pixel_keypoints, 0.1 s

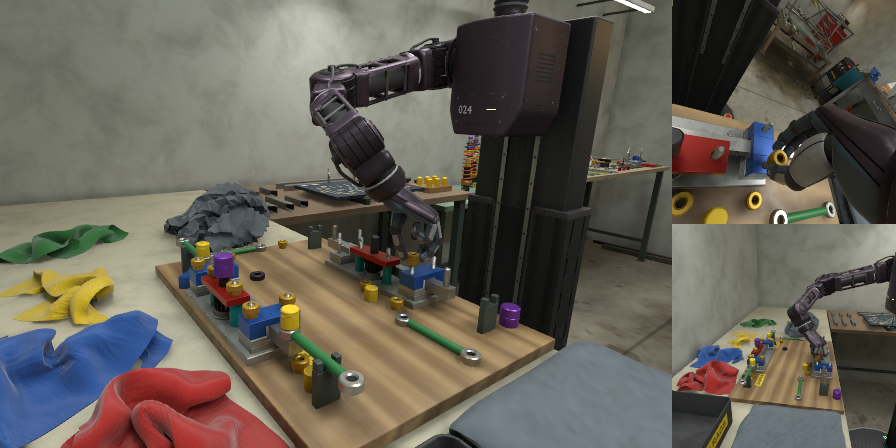R 125 49 682, -1 96 26, 100 -1 10, 14, tips 13 26 104, 20 52 105, 5 53 105, -9 35 47, -18 35 43. Base. Camera 319, 3 -97 -25

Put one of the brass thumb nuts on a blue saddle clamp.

R580436501569545502581545500t501513496i499492497m500494497r500500500l500500500 B500500500
